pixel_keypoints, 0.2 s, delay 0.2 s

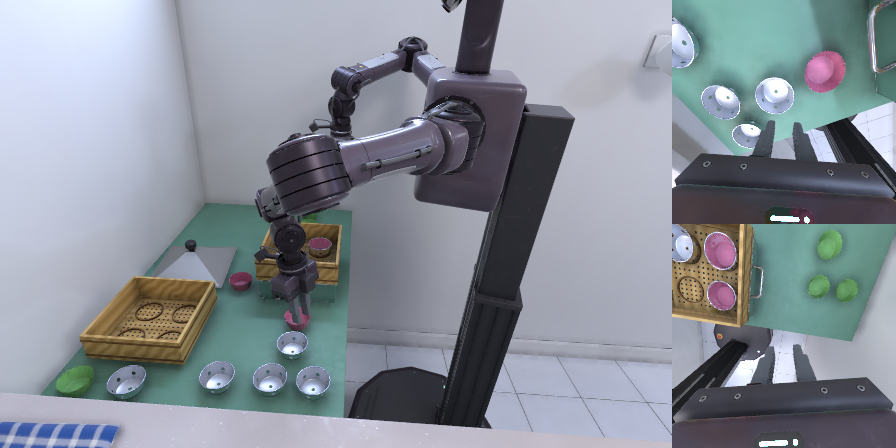R 9 -180 1241, -4 88 47, -20 -47 86, 25. L -81 211 868, 10 91 40, 55 -38 74, 25. Base. Camera 715, 3 -88 -47

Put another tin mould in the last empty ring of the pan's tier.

R503366499 L463622427479682427468702424 B500500500
